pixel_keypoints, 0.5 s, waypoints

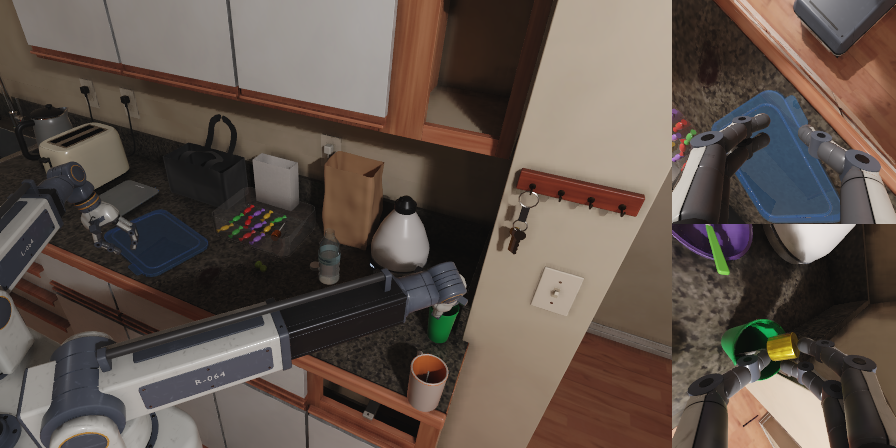R 272 177 1072, 27 27 92, 57 -82 7, 18, tips 0 -22 145, 12 22 147, -12 3 145. L -596 63 1262, 31 74 59, -92 39 -1, 29, tips 0 24 145, 12 -23 147, -12 -23 147. Camera 901, 2 -81 -58

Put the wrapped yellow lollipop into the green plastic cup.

R610599499605623499618593500t500496501i500504500m500522502 L263484500280538500298526500t500501500i500500500m500500500
